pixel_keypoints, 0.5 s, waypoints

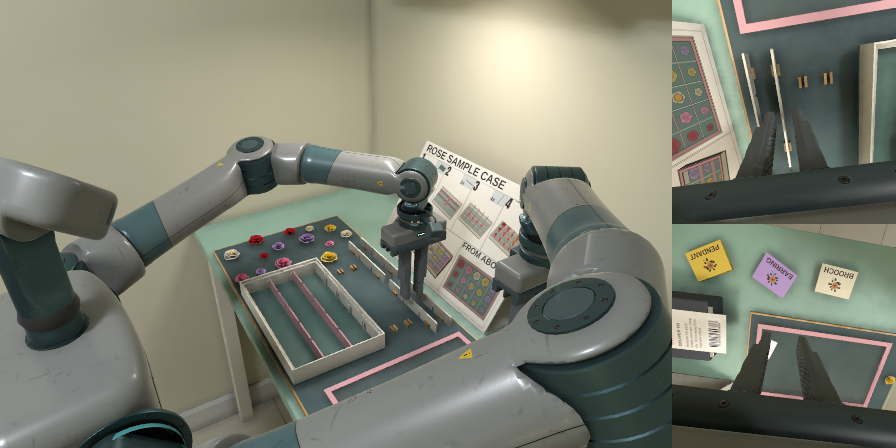R 291 186 773, 5 87 49, -89 27 -38, 34. L 162 142 1084, 4 87 49, -89 26 -38, 22. Base. Camera 727, -5 -87 -49

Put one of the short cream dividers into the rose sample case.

R700584500 L575544518566618517582609517 B500500500
